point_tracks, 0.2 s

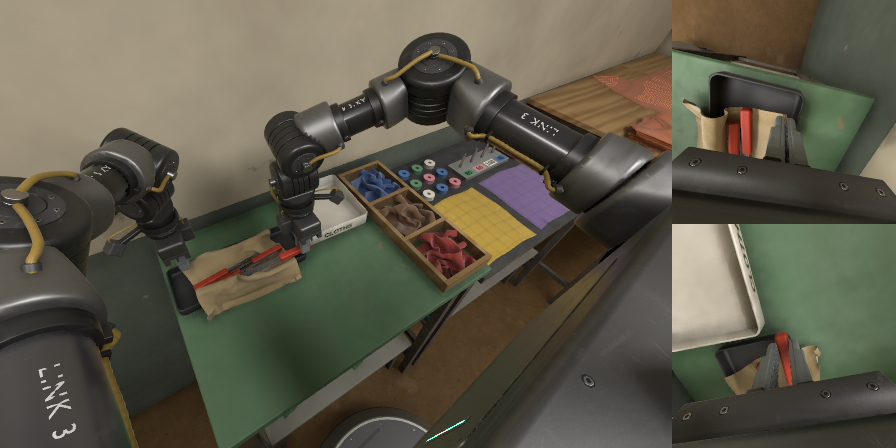R -79 48 709, -1 66 75, 53 64 -55, 15. L -338 88 670, -5 67 74, -54 -64 55, 2. Base. Camera 615, 5 -67 -74
0: (297.2, 208.0, 0.618)
1: (297.9, 238.5, 0.718)
2: (304.8, 248.6, 0.699)
10: (162.4, 226.9, 0.582)
11: (181.5, 259.2, 0.676)
12: (184.1, 266.2, 0.664)
base: (0.000, 0.000, 0.000)

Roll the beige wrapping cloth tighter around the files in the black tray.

0: (302.2, 209.8, 0.616)
1: (304.2, 241.2, 0.714)
2: (309.4, 249.3, 0.698)
10: (162.3, 226.9, 0.581)
11: (181.3, 258.9, 0.677)
12: (184.1, 266.4, 0.664)
